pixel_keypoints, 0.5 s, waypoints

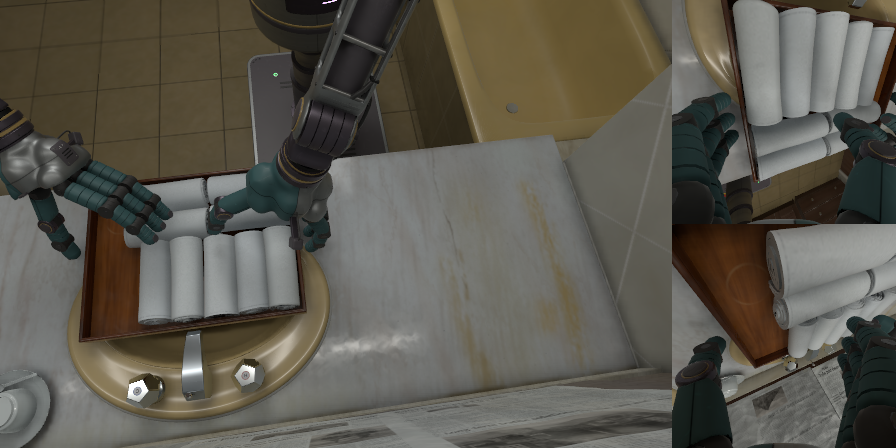R -466 24 848, 40 72 57, 91 -26 -32, 202, tips 0 -119 232, 37 116 235, 0 116 235, -37 116 235. L -148 7 869, -38 43 82, -91 -4 -40, 175, tips 0 103 232, 37 -101 235, 0 -100 234, -37 -100 234. Camera 914, 2 -34 -94

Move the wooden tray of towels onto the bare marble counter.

R253448513258532511337493513t500500500i500500500m500500500r500500500 L429468509369506510458510506t500500500i500500500m500500500r500500500
